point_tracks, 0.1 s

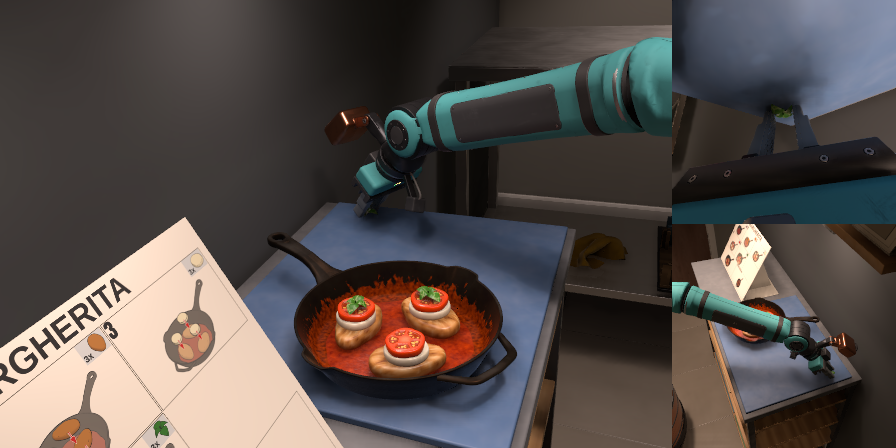R 57 -32 1167, -31 52 79, -78 33 -53, 25. Camera 518, -8 -89 -44
0: (391.7, 166.8, 1.072)
1: (375.6, 201.8, 1.179)
2: (357.1, 209.6, 1.156)

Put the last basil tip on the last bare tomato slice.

0: (391.8, 164.0, 1.068)
1: (374.8, 199.7, 1.174)
2: (357.8, 206.8, 1.153)
